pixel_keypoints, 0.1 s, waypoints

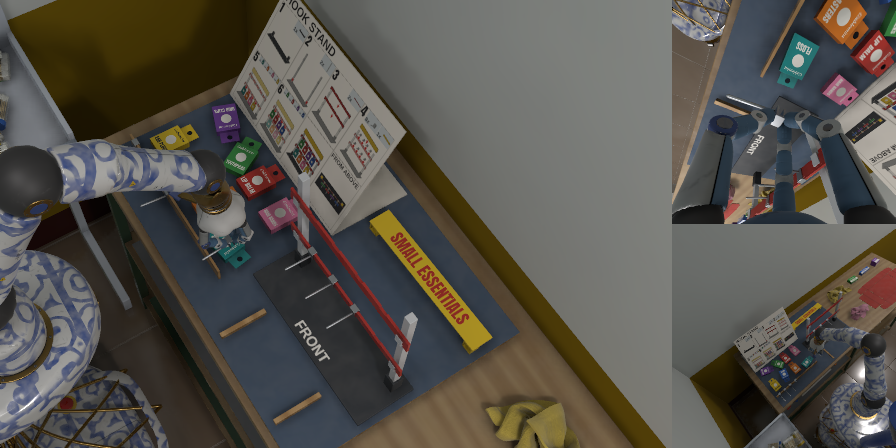R -195 22 1707, 8 42 90, 80 -56 19, 8, tips 0 -20 146, 7 4 146, -6 4 146. Base. Camera 1674, 5 -48 -87

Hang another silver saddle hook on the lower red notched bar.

R419511473424558475434548474t500504499i498496498m503497498 B500500500
